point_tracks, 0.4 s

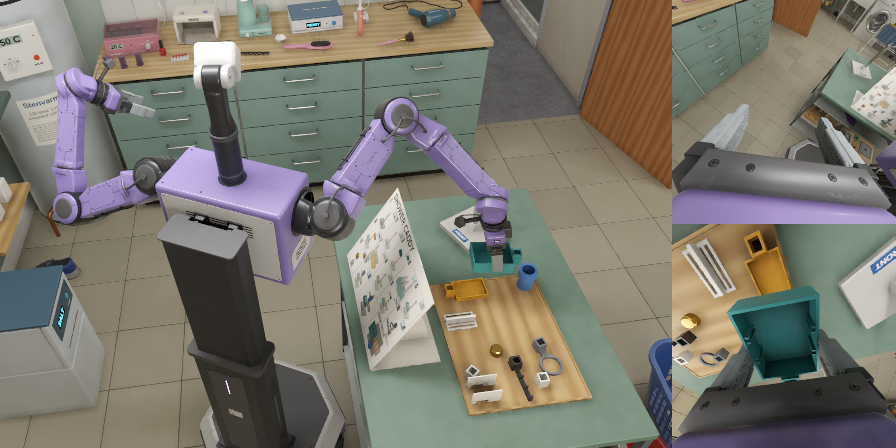R 444 87 1689, 20 70 68, 3 -70 71, 83. L -572 -349 1794, 70 15 70, 56 50 -67, 94. Base. Camera 1419, -3 -71 -70
0: (492.4, 224.0, 1.607)
1: (496.5, 267.9, 1.652)
2: (490.7, 240.7, 1.725)
10: (103.6, 93.7, 1.710)
11: (149.4, 113.0, 1.756)
12: (136.2, 98.8, 1.831)
base: (0.000, 0.000, 0.000)

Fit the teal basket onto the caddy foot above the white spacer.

0: (479.4, 179.6, 1.621)
1: (477.8, 224.1, 1.668)
2: (483.8, 202.4, 1.729)
10: (103.4, 93.7, 1.710)
11: (149.2, 113.0, 1.755)
12: (136.1, 98.8, 1.831)
